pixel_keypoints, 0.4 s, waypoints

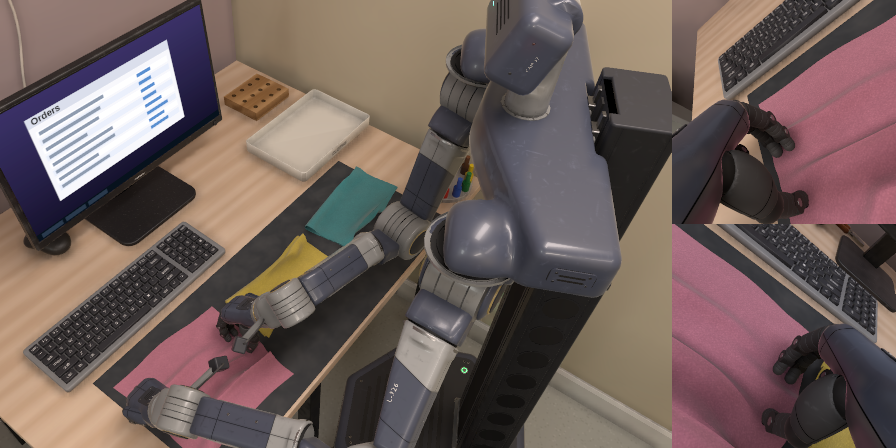R -193 235 1264, -7 69 72, -80 -46 37, 34, tips 15 22 124, 24 72 126, 6 70 125, -10 40 64, -21 39 59. L -317 349 1154, -2 63 78, 80 48 -36, 42, tips 15 -16 125, 24 -72 125, 6 -74 126, -10 -40 66, -21 -39 59. Base. Camera 1843, 4 -67 -74

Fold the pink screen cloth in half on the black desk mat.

R400616497415682496392658498t500499500i500500500m500504501r500500501l500500500 L315742502339795502318769501t500495499i500500500m500502498r500500500l500500499 B500500500
